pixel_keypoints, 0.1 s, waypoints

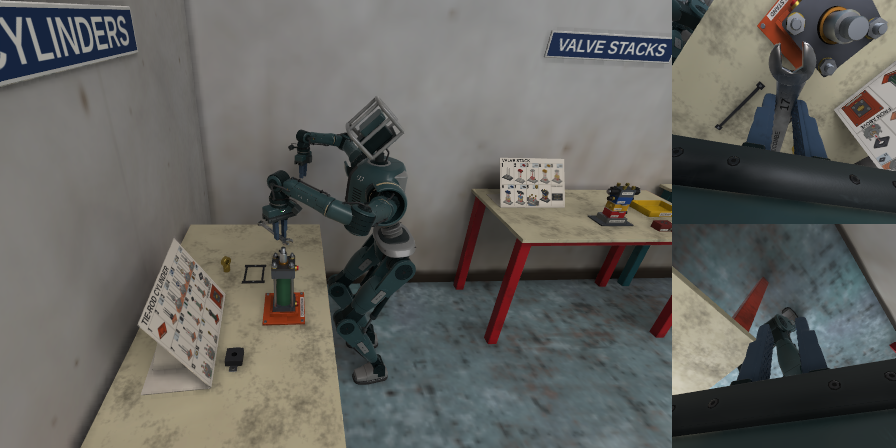R -177 -263 2015, -6 87 49, 39 -43 82, 25. L -200 40 1351, -5 88 48, -78 27 -56, 19. Base. Camera 967, 5 -87 -48

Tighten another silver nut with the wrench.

R467393500464428500468423500 L448480501446525506450524497 B500500500
